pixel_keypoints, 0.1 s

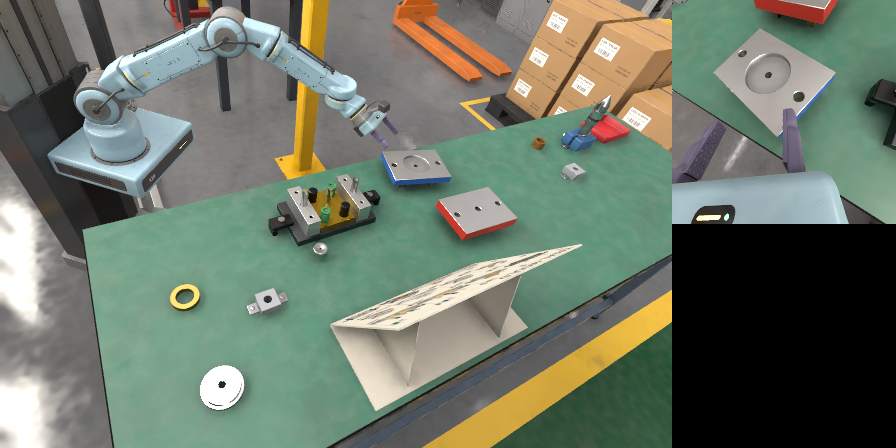R 145 -239 1132, 69 70 21, -44 63 -64, 72. Camera 765, 13 -66 -74

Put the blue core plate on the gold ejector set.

R530347488564382486551406486
